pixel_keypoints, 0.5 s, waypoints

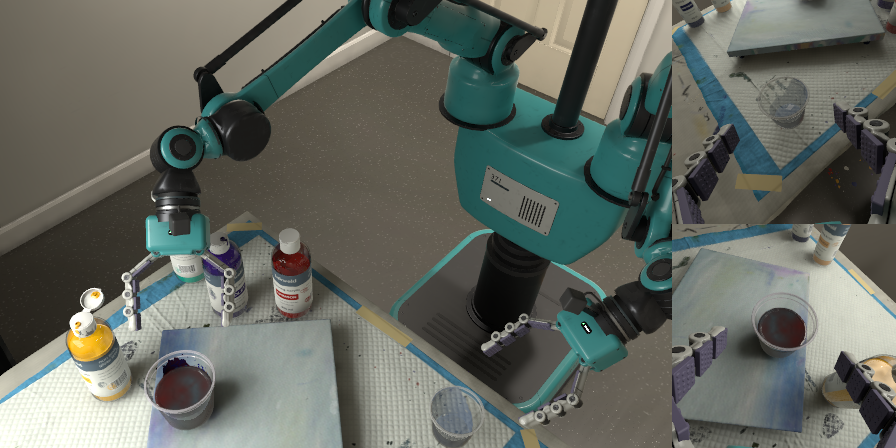R -221 149 883, 4 100 -8, -100 4 -5, 116. L 240 227 874, -78 56 26, -27 -68 68, 105. Camera 1644, 0 -71 -71

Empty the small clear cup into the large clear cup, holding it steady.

R341498490391620489294626490 L759652480662664482704778479
